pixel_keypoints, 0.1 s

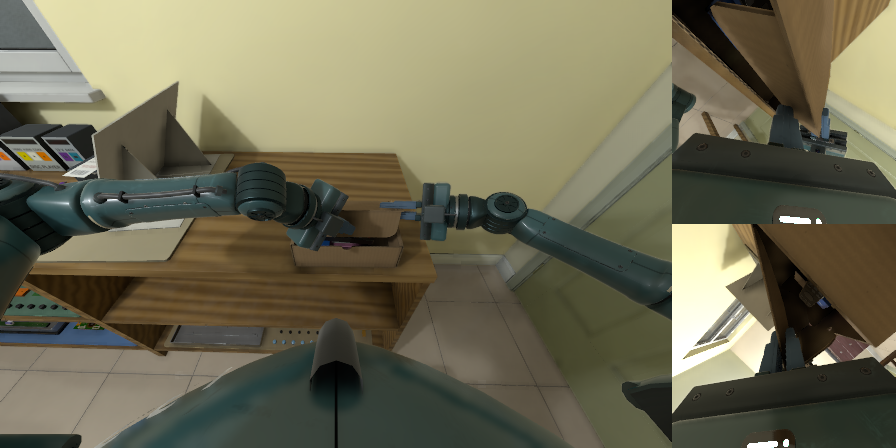R 108 -32 487, -93 -6 37, 2 98 22, 7. L 24 9 459, 59 25 77, 50 -86 -10, 0. Base. Head 0 45. Camera 1262, 0 -71 -71

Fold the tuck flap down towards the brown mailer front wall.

R608482501548472500547486496 L472481516514498513507513515
